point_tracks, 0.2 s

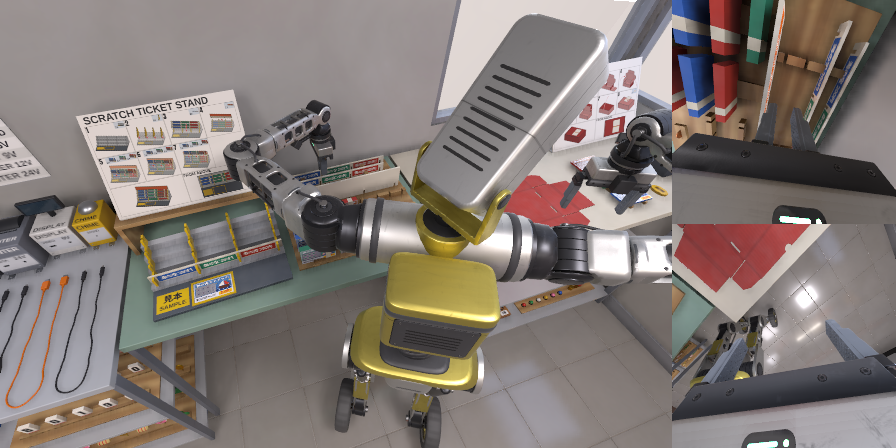R 610 -45 780, 3 66 75, 98 13 -16, 110. L -45 -189 1121, 3 66 75, -32 -70 64, 21. Base. Camera 852, -3 -66 -75
0: (623.1, 164.1, 0.690)
1: (561.8, 201.0, 0.790)
2: (622.1, 207.5, 0.770)
10: (319.3, 137.7, 1.031)
11: (320.0, 164.3, 1.134)
12: (323.5, 171.3, 1.108)
base: (0.000, 0.000, 0.000)

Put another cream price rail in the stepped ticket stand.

0: (623.2, 164.0, 0.690)
1: (561.9, 201.0, 0.790)
2: (622.1, 207.5, 0.770)
10: (323.7, 129.5, 1.066)
11: (323.9, 155.8, 1.169)
12: (327.4, 162.6, 1.144)
